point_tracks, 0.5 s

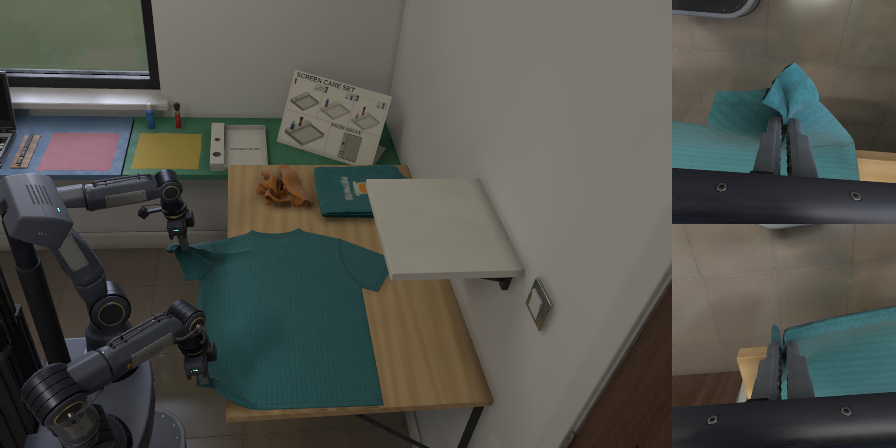R -325 379 1523, 4 75 66, -12 -65 75, 5. L -449 61 1831, 4 75 66, -13 -65 75, 5. Base. Camera 2172, 9 -76 -64
0: (193.8, 346.2, 1.444)
1: (203.1, 380.5, 1.514)
2: (203.4, 372.1, 1.533)
10: (175.1, 212.9, 1.751)
11: (183.8, 240.8, 1.840)
12: (183.4, 246.5, 1.821)
base: (0.000, 0.000, 0.000)

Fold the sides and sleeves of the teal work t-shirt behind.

0: (208.2, 340.6, 1.437)
1: (213.1, 376.0, 1.506)
2: (213.4, 367.2, 1.525)
10: (193.3, 200.7, 1.732)
11: (198.0, 229.5, 1.820)
12: (197.7, 235.6, 1.800)
